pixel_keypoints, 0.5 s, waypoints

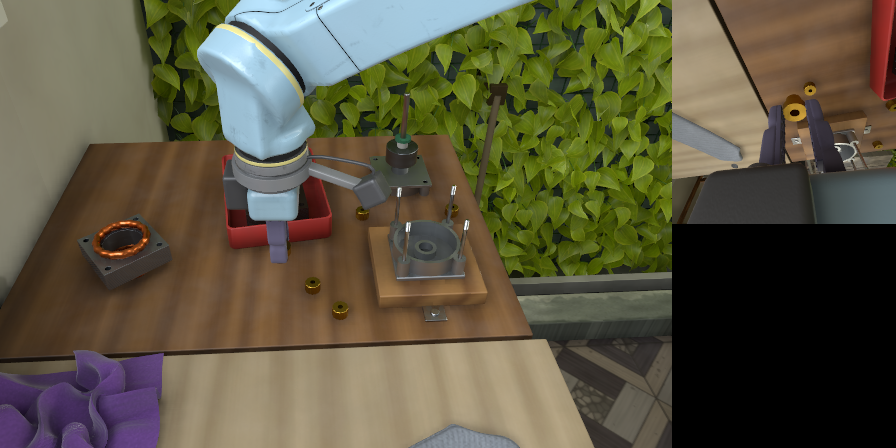R -57 23 555, -1 77 63, -1 -63 77, 20. Camera 463, 1 -77 -63

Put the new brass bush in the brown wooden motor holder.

R582278520572452532570435504
